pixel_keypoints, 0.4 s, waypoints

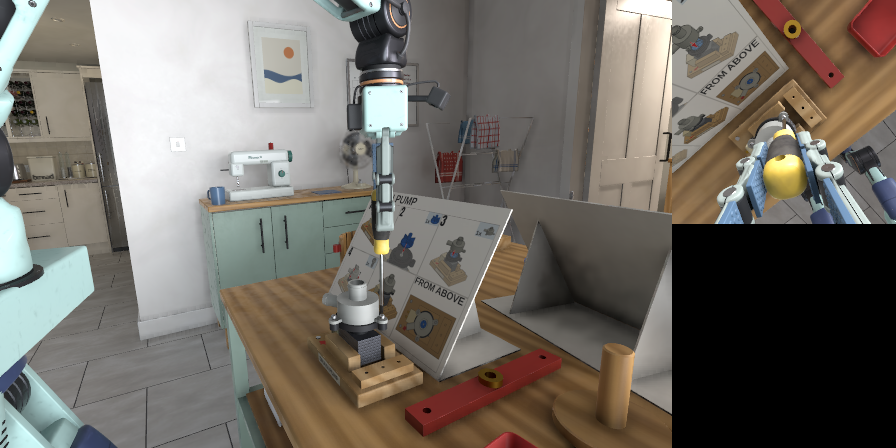R 73 -15 575, 4 98 20, 0 20 -98, 30. Base. Camera 374, -4 -98 -20

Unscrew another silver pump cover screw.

R544365497555482474535486520 B500500500
